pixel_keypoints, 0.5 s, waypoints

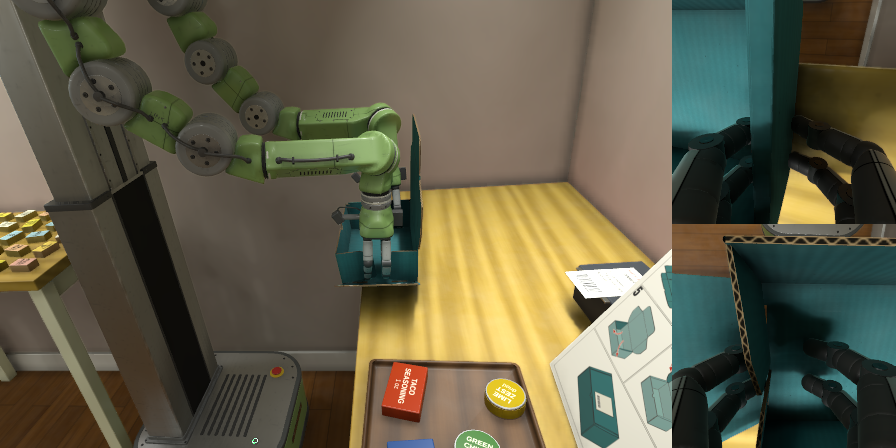R 88 94 904, 5 89 45, 6 -45 89, 33, tips 20 -24 145, 18 24 144, -18 24 145, -18 -25 144. L 145 -11 1100, 12 96 24, 10 -26 96, 7, tips 19 12 143, 18 -11 144, -18 -11 144, -18 11 143. Base. Camera 521, -10 -89 -44

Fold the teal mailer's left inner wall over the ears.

R539490500540573504539556497t500502499i500500500m500500500r500500500 L549427501554494498554496505t500499500i500501499m500504499r500498500
